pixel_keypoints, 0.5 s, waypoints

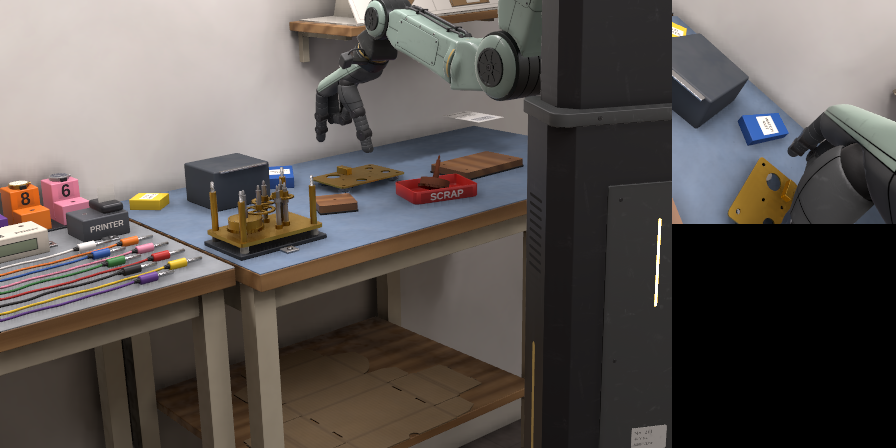R 13 -160 1947, 7 94 33, -66 -21 72, 78, tips 19 -10 148, 19 122 149, 8 53 89, -13 48 79. Base. Camera 510, -4 -96 -29

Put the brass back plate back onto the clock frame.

R514289534534386531498375531t500497499i500504499m500500500r500500499 B500500500
